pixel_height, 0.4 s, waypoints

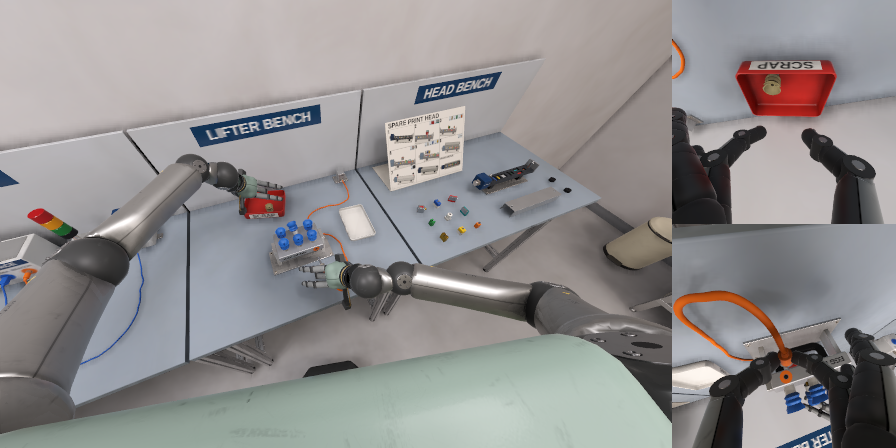R -32 665 323, -45 75 49, -87 -25 -42, 9, tips 0 -13 144, 23 76 146, 0 15 145, -23 76 146. L -310 608 612, 1 83 55, -100 0 1, 40, tips 0 30 145, 23 -102 129, 0 -28 146, -23 -98 134. Base. Camera 755, 0 79 61, 100 0 0

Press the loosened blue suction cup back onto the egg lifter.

R323264097498510501491t500515493i500501499m500475488r500501499 L254192147t500500500i500501501m500501500r500495495 B500500500
